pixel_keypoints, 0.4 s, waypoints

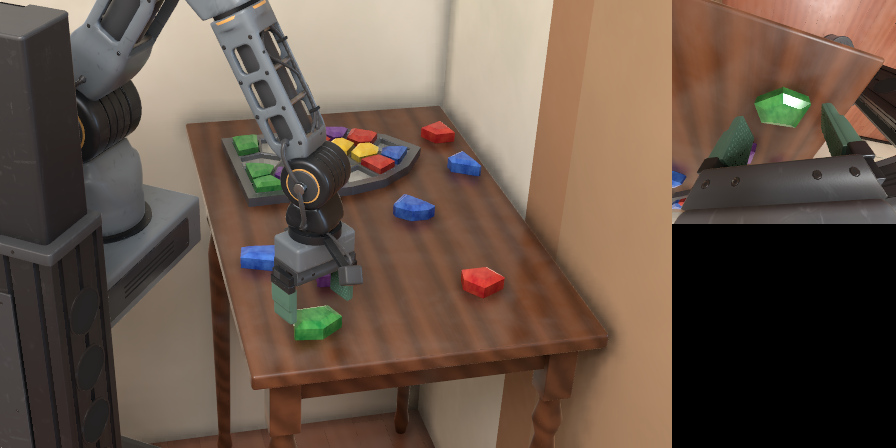R -30 100 1511, -2 86 50, -79 30 -54, 84. Base. Camera 1680, 3 -86 -50

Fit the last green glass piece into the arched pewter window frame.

R479500500508595500447634500 B500500500
